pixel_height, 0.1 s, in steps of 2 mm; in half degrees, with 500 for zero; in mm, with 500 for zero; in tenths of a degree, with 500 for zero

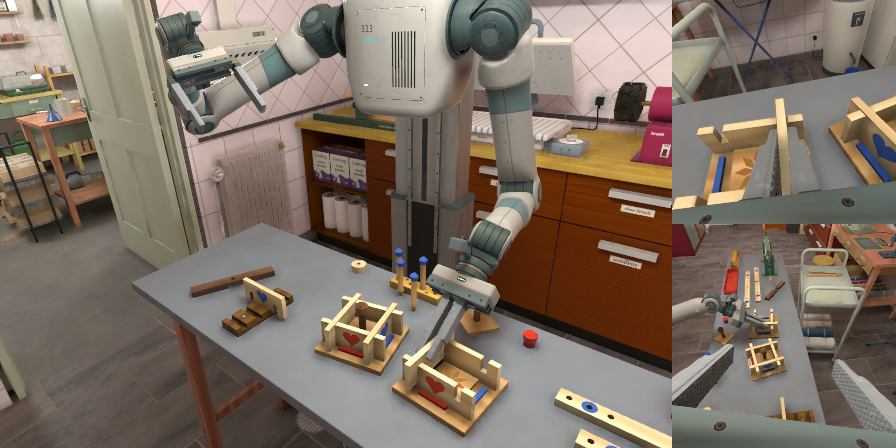R -230 189 954, 51 62 -60, -81 11 -58, 128. L 132 599 673, -58 58 -57, -70 0 71, 11. Base. Camera 1491, -3 43 90, 100 7 0

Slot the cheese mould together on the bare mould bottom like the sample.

R230114651500500500500 L426354443500500500489 B500500500
